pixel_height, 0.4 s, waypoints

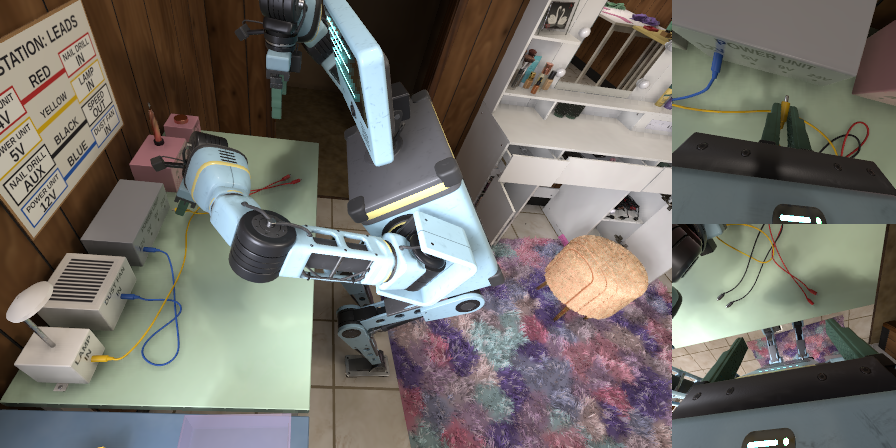R -80 403 775, 0 100 0, 0 0 100, 110. L -309 657 636, -42 91 -1, -4 0 100, 11. Base. Camera 729, 10 72 69, 99 -14 0

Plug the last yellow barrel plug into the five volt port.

R279100327 L177207072500503500490 B500500500
